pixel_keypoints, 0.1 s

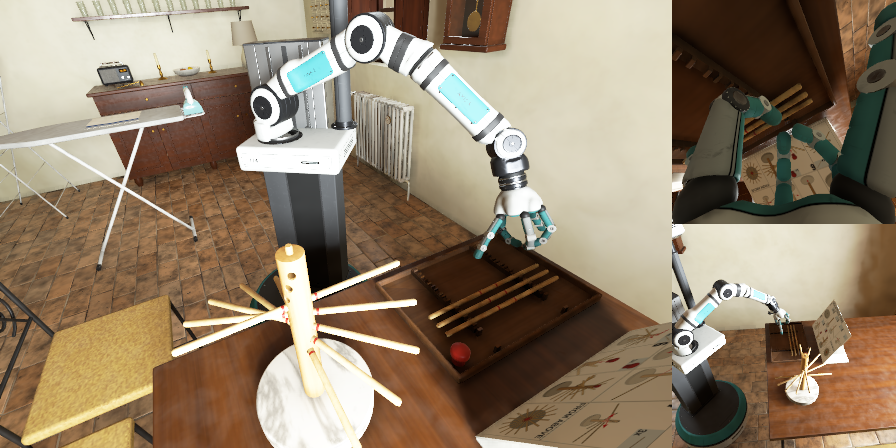R 460 57 785, 26 96 13, 36 3 -93, 19, tips 0 -18 132, 113 -37 129, 10 14 133, -10 14 132, -113 -37 129. Base. Camera 589, -7 -83 -55

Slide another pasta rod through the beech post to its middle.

R681472509681540514698543506t500500500i500500499m500500500r500500500l500500500
